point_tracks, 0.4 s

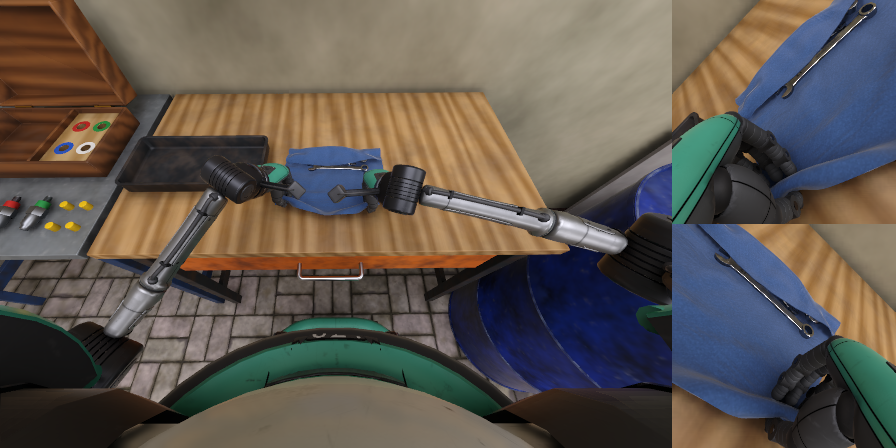R 83 -51 564, 1 47 88, -6 -88 47, 16, tips 15 33 124, 21 62 125, 4 66 125, -13 62 122, -28 64 109. L -130 -66 572, 2 47 88, -20 87 -46, 16, tips 15 -33 124, 21 -61 125, 4 -65 125, -12 -62 122, -28 -64 109. Base. Head 0 54. Camera 1284, 0 -48 -88
0: (375.5, 170.4, 0.458)
1: (369.1, 208.8, 0.556)
2: (367.2, 196.8, 0.572)
3: (0.015, 0.033, 0.124)
4: (0.021, 0.062, 0.125)
5: (0.004, 0.066, 0.125)
6: (-0.013, 0.062, 0.122)
7: (-0.028, 0.064, 0.109)
10: (271.8, 164.3, 0.467)
11: (282.2, 203.0, 0.564)
12: (286.4, 191.7, 0.581)
13: (0.015, -0.033, 0.124)
14: (0.021, -0.061, 0.125)
15: (0.004, -0.065, 0.125)
16: (-0.012, -0.062, 0.122)
17: (-0.028, -0.064, 0.109)
base: (0.000, 0.000, 0.000)
head: (-0.001, 0.951)

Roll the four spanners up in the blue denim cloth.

0: (375.4, 169.5, 0.463)
1: (368.8, 205.1, 0.564)
2: (367.7, 198.6, 0.573)
3: (0.017, 0.052, 0.117)
4: (0.021, 0.053, 0.122)
5: (0.004, 0.060, 0.124)
6: (-0.013, 0.059, 0.122)
7: (-0.027, 0.061, 0.109)
10: (272.7, 163.8, 0.471)
11: (283.7, 200.0, 0.572)
12: (286.0, 193.7, 0.581)
13: (0.017, -0.055, 0.116)
14: (0.020, -0.051, 0.121)
15: (0.004, -0.060, 0.123)
16: (-0.012, -0.060, 0.122)
17: (-0.027, -0.061, 0.109)
